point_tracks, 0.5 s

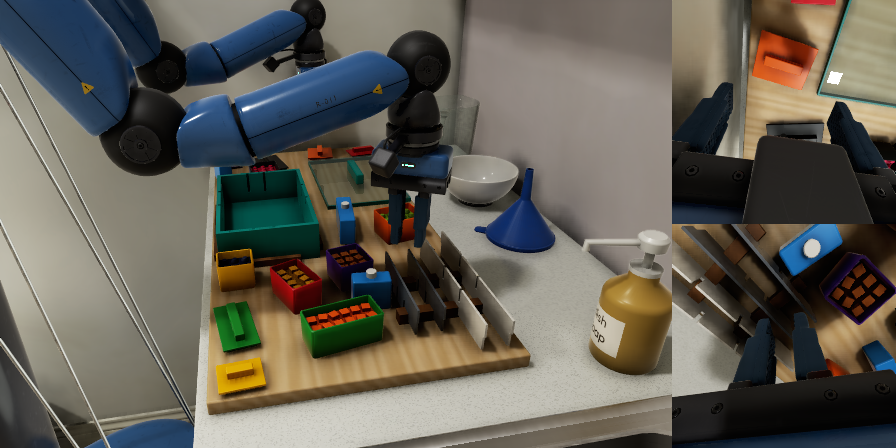R 98 13 725, 1 89 45, -94 -14 30, 21. L -55 -236 1218, 2 89 45, 18 44 -88, 94. Base. Camera 445, -2 -89 -45
0: (412.0, 148.1, 0.670)
1: (422.3, 234.9, 0.718)
2: (392.5, 230.6, 0.731)
10: (308.8, 65.2, 1.164)
11: (314.7, 126.3, 1.168)
12: (307.5, 112.8, 1.268)
base: (0.000, 0.000, 0.000)

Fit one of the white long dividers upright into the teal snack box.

0: (457.9, 161.0, 0.645)
1: (464.7, 246.1, 0.703)
2: (434.8, 249.2, 0.697)
10: (308.8, 65.2, 1.163)
11: (314.7, 126.4, 1.167)
12: (307.5, 112.8, 1.268)
